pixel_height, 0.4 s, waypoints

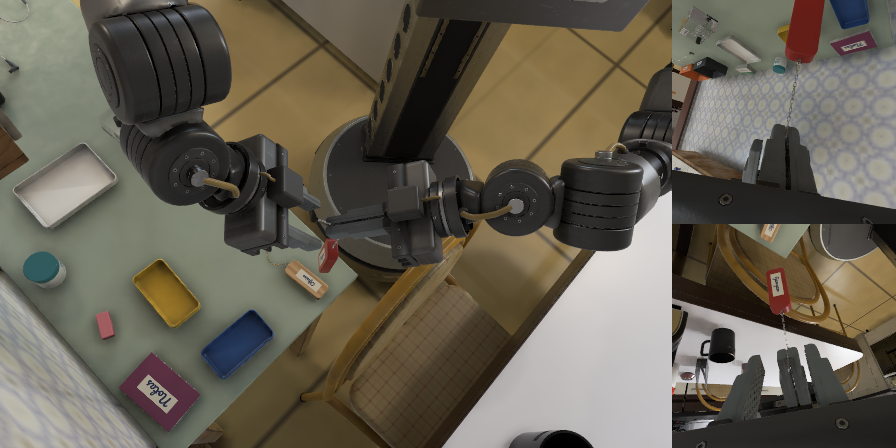R 39 576 233, 61 79 3, -4 -1 100, 40. L 75 594 236, -86 51 -1, 2 0 -100, 1. Camera 900, 11 92 37, 99 -12 0

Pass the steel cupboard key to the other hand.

R316224315499503510500 L335229296500500493499
